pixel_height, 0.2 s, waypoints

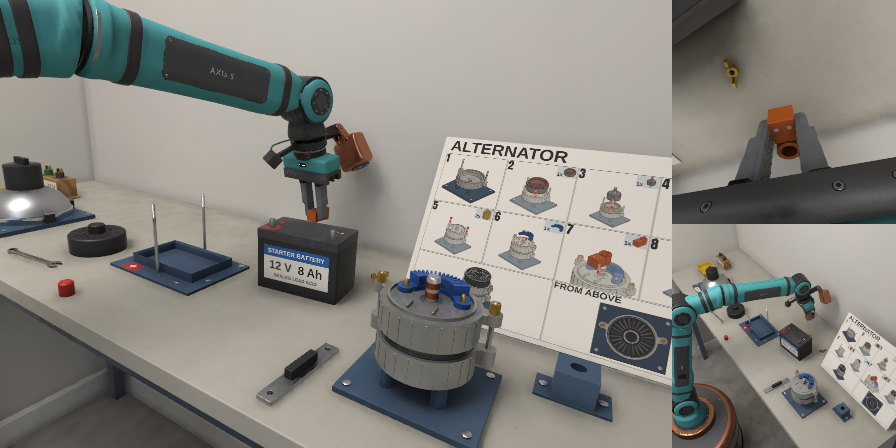R -29 224 834, 13 98 16, -79 0 62, 23. Base. Camera 318, 2 29 96, 100 -5 0

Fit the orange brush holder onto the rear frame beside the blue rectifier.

R322197132500498500477 B500500500
